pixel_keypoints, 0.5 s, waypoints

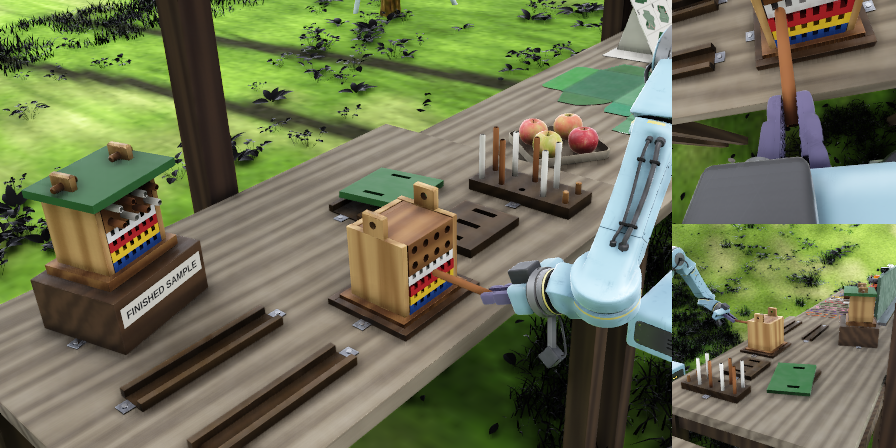R 230 107 1171, -60 13 79, 70 -39 60, 11. Base. Camera 771, -8 -88 -47

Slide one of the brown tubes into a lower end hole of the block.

R671572540606587538616576535 B500500500
